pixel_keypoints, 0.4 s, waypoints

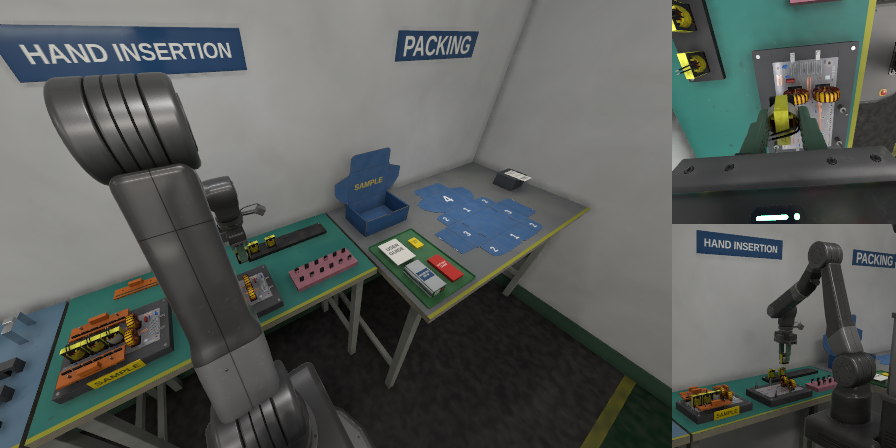R -296 95 750, 0 78 62, 52 53 -67, 32. Base. Camera 701, 0 -78 -62

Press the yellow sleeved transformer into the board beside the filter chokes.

R384538463394577452396583480 B500500500
